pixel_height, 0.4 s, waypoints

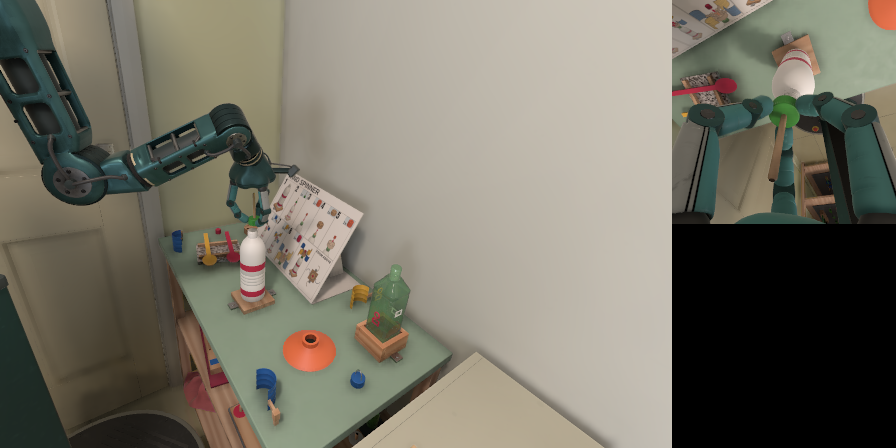R -160 340 707, 1 99 11, -29 11 -95, 24, tips 0 -20 152, 19 11 152, -17 10 152. Base. Camera 587, 5 43 90, 99 -11 0

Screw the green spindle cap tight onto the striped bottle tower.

R251217247500500502484t500511495i489490494m510493495 B500500500
